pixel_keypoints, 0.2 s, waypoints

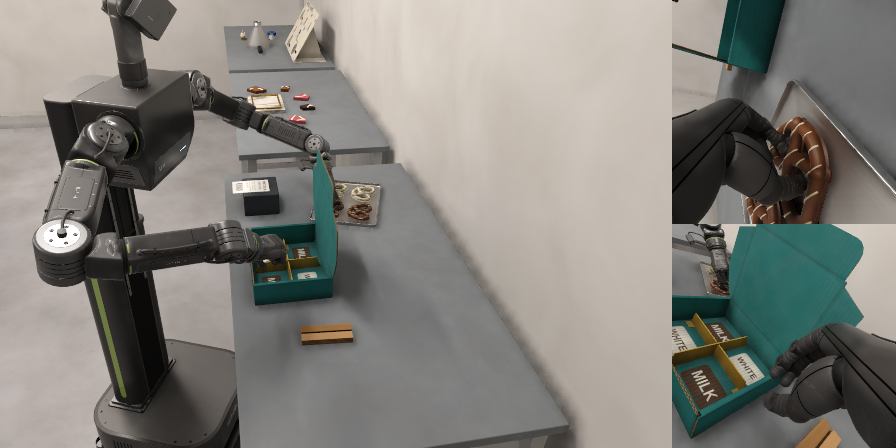R -155 87 1298, -4 61 79, 76 -49 42, 14, tips 13 26 105, 20 52 105, 6 52 105, -8 34 56, -18 33 50. L -17 -53 1804, 39 81 44, 15 -53 84, 15, tips 12 -20 104, 13 -58 106, 5 -36 62, -8 -34 56, -18 -33 50. Base. Camera 945, 3 -84 -54

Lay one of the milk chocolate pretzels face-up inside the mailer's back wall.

R429508500427560501437550499t500500500i500500500m500500500r500500500l500500500 L479427500495471498493477503t500495500i500506500m500500499r500500500l500500500 B500500500
